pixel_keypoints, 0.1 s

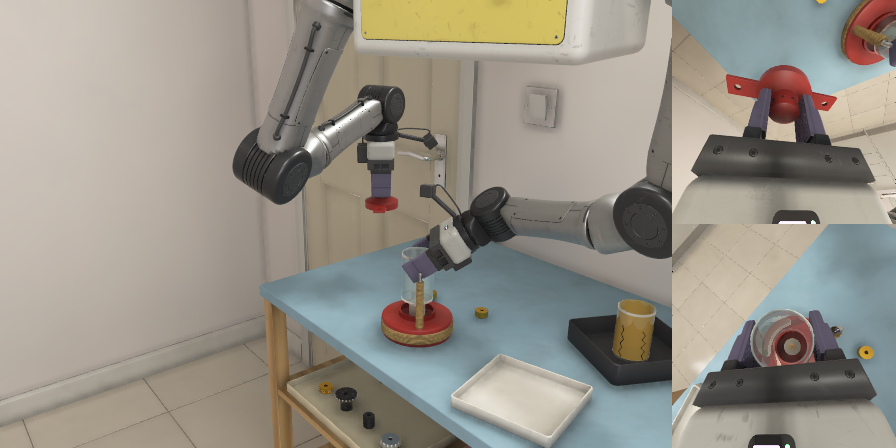R 142 72 1177, -80 51 30, 14 -33 93, 57. L 93 -74 1332, 3 94 33, -9 33 -94, 32. Base. Camera 598, -3 -94 -33

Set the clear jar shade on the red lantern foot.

R633518504576580506577557502 L544359500544450503544441497 B500500500
